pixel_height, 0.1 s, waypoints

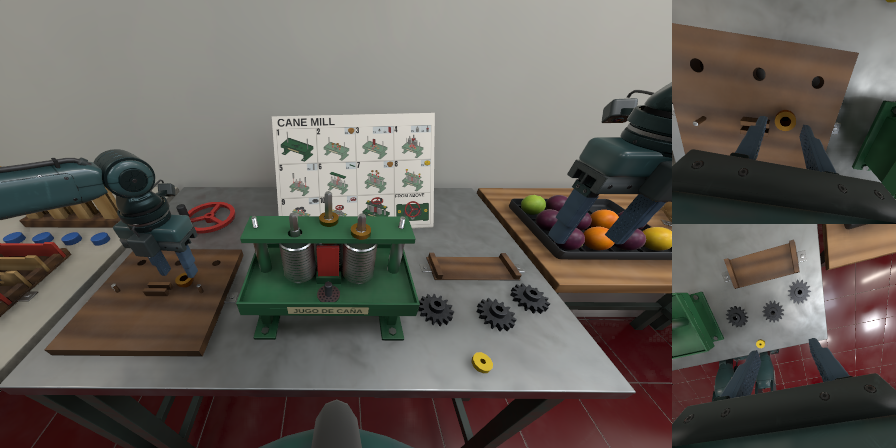R 338 222 267, 0 100 0, 100 0 0, 68. L -314 388 353, 1 100 0, 99 -1 -10, 47. Base. Head 0 38. Camera 433, 0 61 79, 100 0 0

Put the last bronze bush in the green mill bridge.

R589232211 L181274027500500500500 B500500500 E500500
